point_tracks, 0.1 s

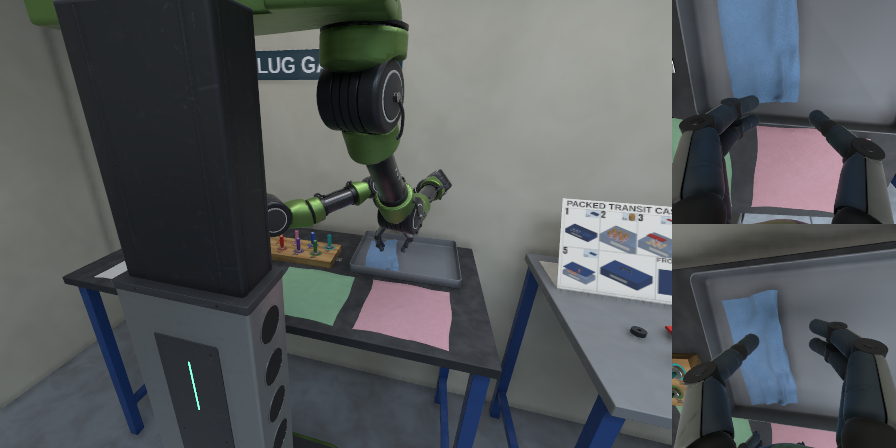R 270 18 1243, -10 81 58, 96 24 -17, 55, tips 0 -37 146, 12 36 147, -12 36 147. L 197 80 1085, 3 86 52, 96 12 -25, 55, tips 0 37 145, 12 -35 146, -12 -35 147. Base. Camera 577, 1 -93 -38
0: (409.9, 202.1, 1.174)
1: (393.3, 225.2, 1.250)
2: (412.1, 229.8, 1.237)
3: (0.000, -0.037, 0.146)
4: (0.012, 0.036, 0.147)
5: (-0.012, 0.036, 0.147)
10: (393.8, 216.2, 1.023)
11: (402.5, 247.5, 1.075)
12: (380.8, 244.6, 1.094)
13: (0.000, 0.037, 0.145)
14: (0.012, -0.035, 0.146)
15: (-0.012, -0.035, 0.147)
base: (0.000, 0.000, 0.000)

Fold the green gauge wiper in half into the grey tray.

0: (407.2, 204.9, 1.143)
1: (389.7, 228.6, 1.216)
2: (409.0, 233.8, 1.204)
10: (381.2, 216.9, 1.008)
11: (390.7, 249.1, 1.058)
12: (368.6, 246.1, 1.078)
14: (0.012, -0.036, 0.147)
15: (-0.012, -0.036, 0.147)
